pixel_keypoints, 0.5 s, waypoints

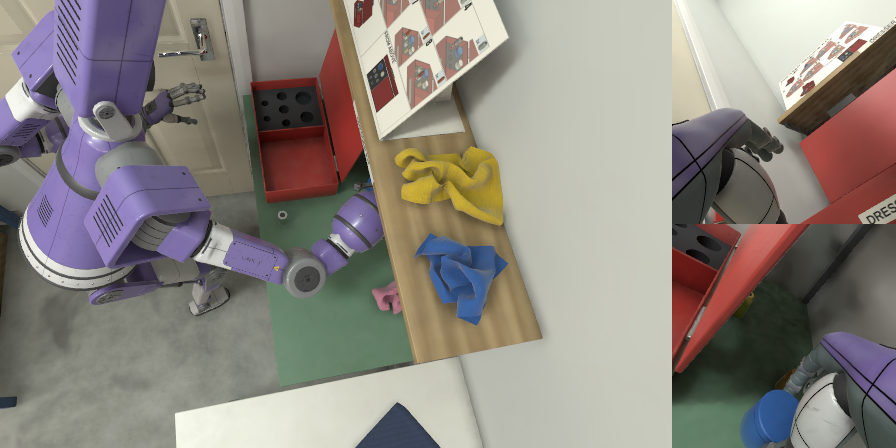R 116 -116 1158, -10 36 93, 15 -92 37, 29, tips 15 17 124, 16 76 126, 6 45 63, -10 43 56. L -400 -332 1169, 82 -14 55, -45 43 78, 96, tips 15 12 123, 21 -106 124, 4 -106 125, -13 -107 122. Base. Camera 1113, 11 -35 -93

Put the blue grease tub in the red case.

R524446446515482454518466449t501515498i501485498m500500500r500500500 L317326500t500500500i500500500m500500500 B500500500
